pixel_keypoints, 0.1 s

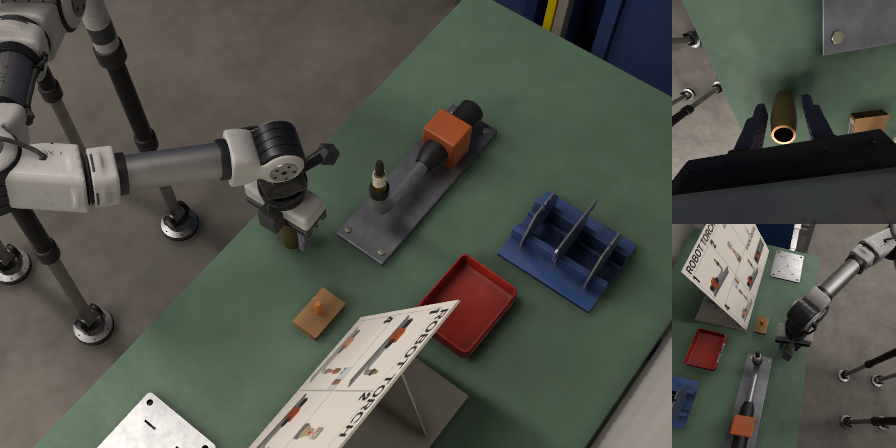R -69 14 1419, 4 49 87, 82 49 -31, 44. Camera 1265, -3 -49 -87

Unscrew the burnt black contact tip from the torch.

R446445493
